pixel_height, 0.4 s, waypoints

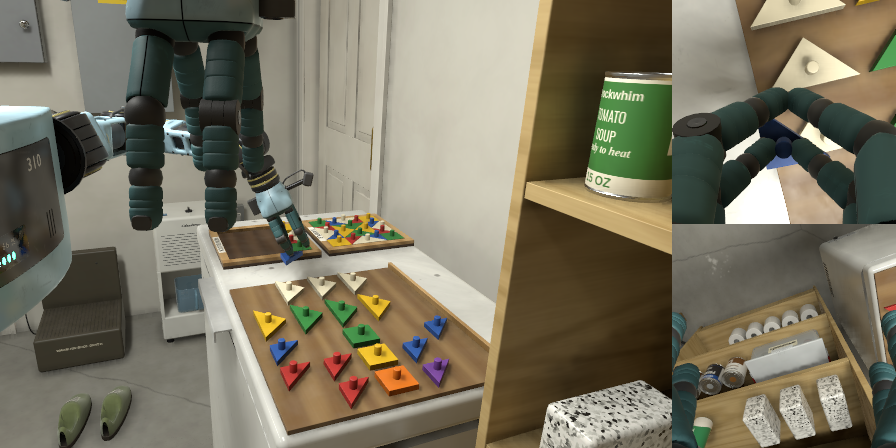R -77 74 307, 0 100 0, -3 0 100, 112, tips 19 -66 131, 19 66 131, -19 66 131, -19 -66 131. L -72 373 959, 43 90 4, 13 -2 -99, 0, tips 19 9 131, 19 -4 131, -19 -12 131, -19 12 131. Base. Camera 473, 1 32 95, 100 -2 0

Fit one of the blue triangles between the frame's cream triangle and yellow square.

R210173399500500500500 L290216097501499500500t500498499i500504498m500506498r500493498 B500500500
